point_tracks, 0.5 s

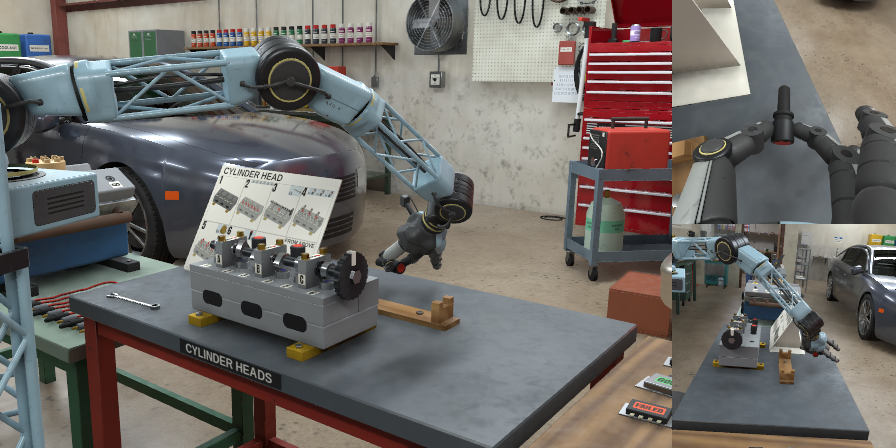R 151 93 1731, -36 53 77, 84 -18 51, 23, tips 0 -25 174, 30 101 174, 0 21 177, -30 105 172. Camera 524, 0 -98 -21
0: (419.9, 235.7, 1.639)
1: (390.5, 263.5, 1.720)
2: (404.6, 259.9, 1.742)
3: (0.000, -0.025, 0.174)
4: (0.030, 0.101, 0.174)
5: (0.000, 0.021, 0.177)
6: (-0.030, 0.105, 0.172)

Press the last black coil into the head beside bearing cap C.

0: (401.1, 206.7, 1.584)
1: (379.6, 250.2, 1.640)
2: (389.8, 249.9, 1.653)
3: (0.000, 0.012, 0.155)
4: (0.030, 0.098, 0.175)
5: (0.000, -0.034, 0.139)
6: (-0.030, 0.108, 0.170)
